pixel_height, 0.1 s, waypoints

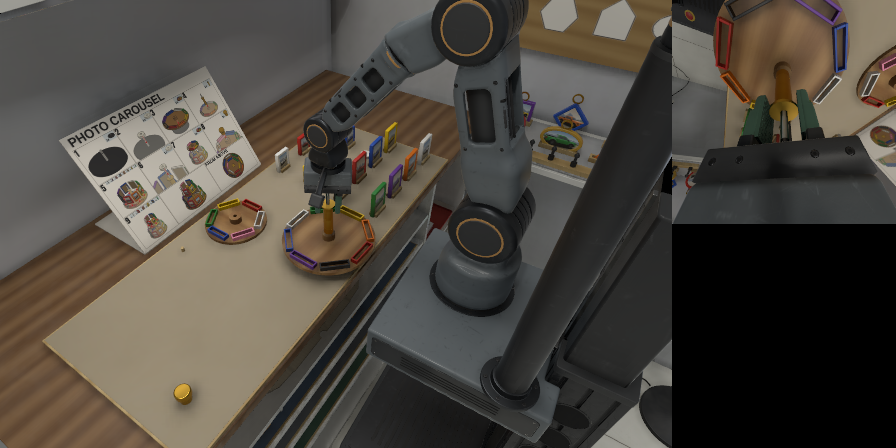R -23 628 722, -3 100 1, -100 -3 1, 31. Base. Camera 770, -1 69 72, 100 1 0

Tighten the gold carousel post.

R327202143499581500497 B500500500
